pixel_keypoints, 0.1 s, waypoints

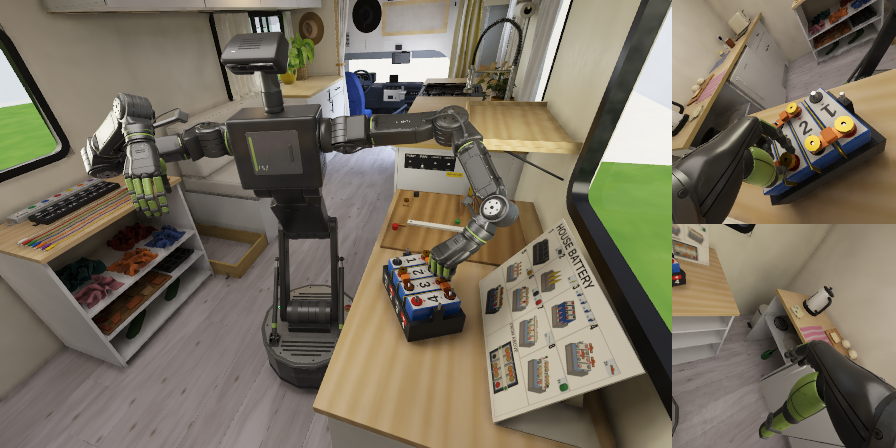R -422 -61 753, 6 83 56, 32 51 -79, 96, tips 15 -12 123, 21 106 124, 4 106 125, -13 107 122, -28 104 102. L 286 137 820, 7 82 56, 99 -14 9, 1, tips 3 -36 124, 27 -58 125, 6 -45 69, -10 -41 62, -22 -40 56. Base. Camera 726, -7 -83 -56

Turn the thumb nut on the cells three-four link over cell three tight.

R310393500332447500327479500t500500500 L611522501609573501599575500t496502500i504498500m500500499l500500500 B500500500
